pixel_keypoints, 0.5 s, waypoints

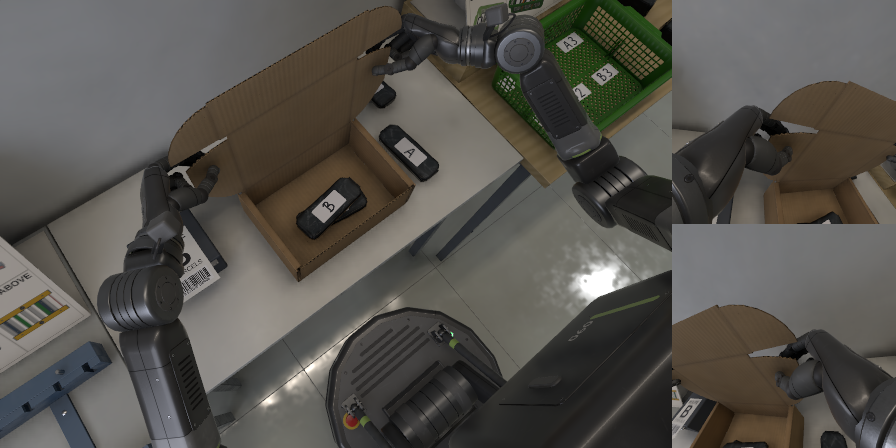R 66 -261 738, -81 52 27, -48 -85 20, 4, tips 16 40 122, 23 58 124, 6 60 124, -10 40 64, -21 39 58. L -186 -81 657, 55 -45 71, 72 69 -12, 2, tips 16 -41 121, 23 -58 124, 6 -58 123, -10 -40 65, -21 -40 58. Base. Camera 812, 5 -34 -94

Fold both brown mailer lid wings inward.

R601193500543275499534253501t499492503i501503501m500493502r500500502l500500502 L304466500378423501370411500t504468482i497519492m498517492r500500495l501499496 B500500500
